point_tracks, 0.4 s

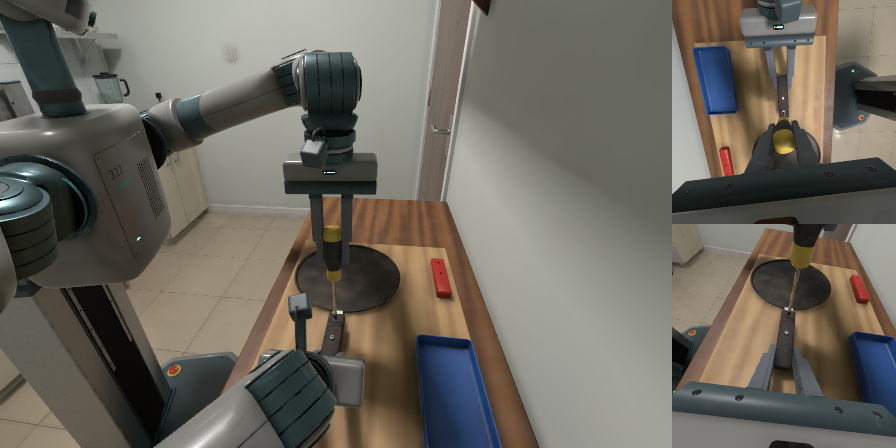R -13 228 525, 12 27 96, 99 5 -14, 29. L -5 50 517, 2 87 49, -100 -1 6, 29. Base. Camera 505, -2 -87 -49
0: (313.9, 372.0, 0.410)
1: (312.7, 357.0, 0.528)
2: (341.7, 360.3, 0.521)
10: (330.4, 186.2, 0.459)
11: (317.5, 253.2, 0.519)
12: (346.8, 253.7, 0.516)
base: (0.000, 0.000, 0.000)

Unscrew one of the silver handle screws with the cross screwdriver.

0: (314.2, 371.9, 0.410)
1: (321.2, 357.8, 0.527)
2: (333.2, 359.2, 0.524)
10: (331.8, 187.6, 0.459)
11: (330.1, 257.4, 0.511)
12: (337.1, 251.5, 0.525)
